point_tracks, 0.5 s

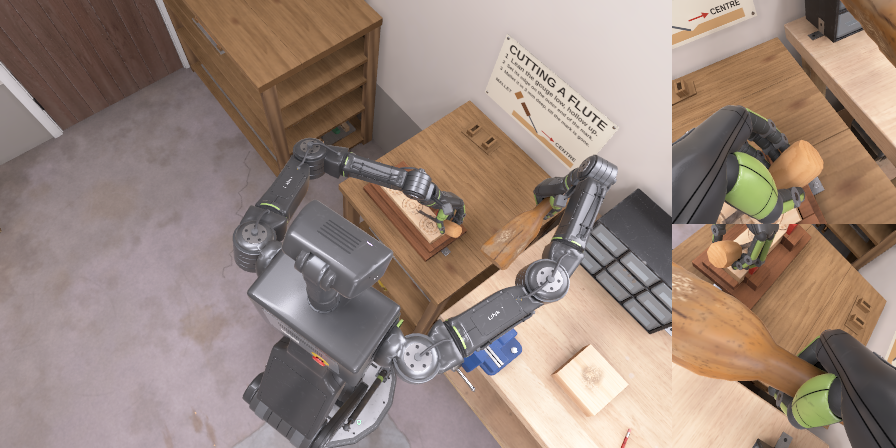R 567 -25 1307, 24 68 69, -59 -47 66, 0, tips 15 47 120, 22 48 125, 4 42 123, -12 47 122, -27 47 108. L 332 6 1417, 13 74 66, -85 43 -30, 32, tips 14 -20 124, 21 -68 125, 4 -67 125, -13 -63 123, -27 -63 109. Base. Camera 2278, -2 -42 -91
0: (549.2, 180.5, 1.223)
1: (549.4, 215.3, 1.300)
2: (542.9, 211.9, 1.313)
3: (0.015, 0.047, 0.120)
4: (0.022, 0.048, 0.125)
5: (0.004, 0.042, 0.123)
6: (-0.012, 0.047, 0.122)
7: (-0.027, 0.047, 0.108)
10: (450.1, 193.0, 1.338)
11: (442.0, 228.9, 1.409)
12: (456.0, 221.3, 1.425)
13: (0.014, -0.020, 0.124)
14: (0.021, -0.068, 0.125)
15: (0.004, -0.067, 0.125)
16: (-0.013, -0.063, 0.123)
17: (-0.027, -0.063, 0.109)
base: (0.000, 0.000, 0.000)

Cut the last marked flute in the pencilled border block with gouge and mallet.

0: (549.4, 180.0, 1.222)
1: (549.0, 215.3, 1.298)
2: (542.4, 211.9, 1.311)
3: (0.026, 0.081, 0.098)
4: (0.017, 0.013, 0.101)
5: (0.006, 0.033, 0.117)
10: (449.8, 193.4, 1.337)
11: (443.8, 228.2, 1.411)
12: (453.8, 222.7, 1.422)
13: (0.019, -0.058, 0.110)
14: (0.020, -0.046, 0.117)
15: (0.005, -0.058, 0.122)
16: (-0.013, -0.060, 0.122)
